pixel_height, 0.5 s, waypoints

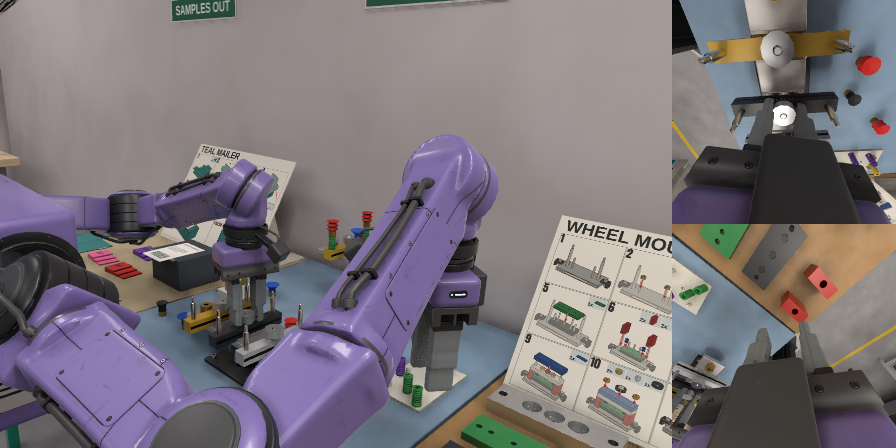R 116 305 518, 0 100 0, 17 0 -98, 38. L -132 381 793, 0 100 0, 85 0 53, 27. Base. Camera 477, 1 27 96, 100 -4 0

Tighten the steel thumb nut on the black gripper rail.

L246313096500498500511 B500500500
